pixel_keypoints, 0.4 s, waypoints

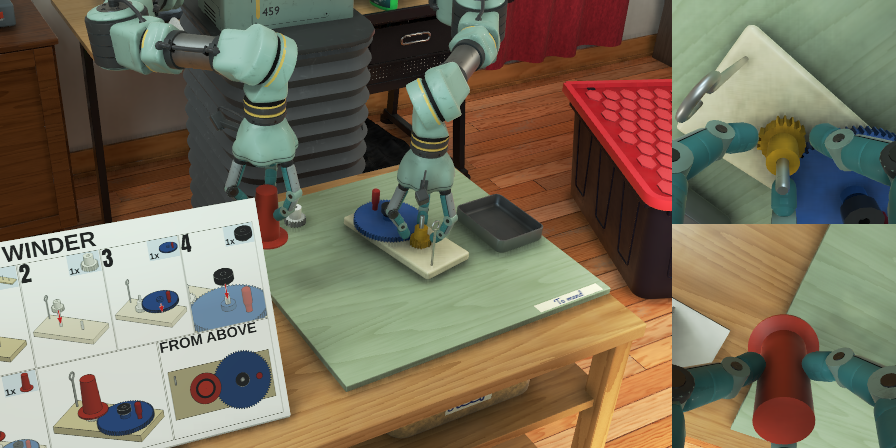R -104 -27 1399, -3 83 55, 91 -21 36, 29, tips 0 -22 145, 19 11 146, -20 12 146. L 142 6 1566, -3 83 55, -94 17 -31, 40, tips 0 28 147, 24 -14 147, -24 -14 147. Base. Camera 925, 3 -83 -55

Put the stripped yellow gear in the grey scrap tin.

R429366500420475502440468498t500513494i482492491m519491490 L589412501574507503592502497t500486500i488507500m511506500 B500500500
